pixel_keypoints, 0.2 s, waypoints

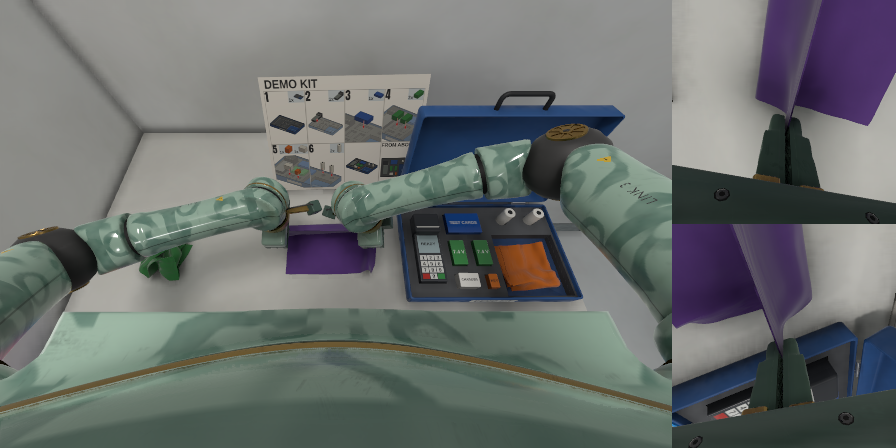R 107 16 653, 34 23 91, 0 -97 24, 2. L -128 18 655, -1 25 97, 0 97 -25, 2. Base. Head 0 63. Camera 671, 0 -45 -89

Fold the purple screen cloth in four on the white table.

R532513510542530514542512512 L439512510449526514448517509 B500500500
